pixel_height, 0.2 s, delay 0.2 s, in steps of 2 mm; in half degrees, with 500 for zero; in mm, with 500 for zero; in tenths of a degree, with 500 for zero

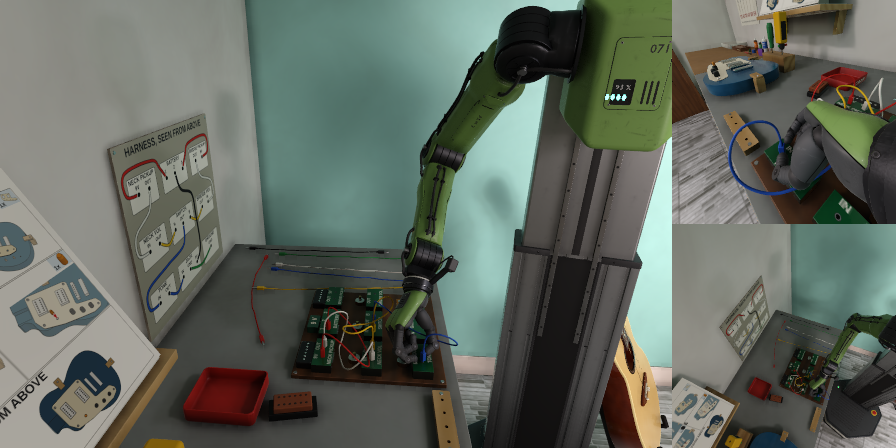R 161 578 682, 30 80 -52, -87 1 -49, 8, tips 18 30 106, 18 64 108, 6 44 72, -10 41 63. Base. Camera 1412, -1 38 92, 100 2 0

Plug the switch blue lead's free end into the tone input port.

R421360418502498502499t500500500i500500500m500500501r500499502
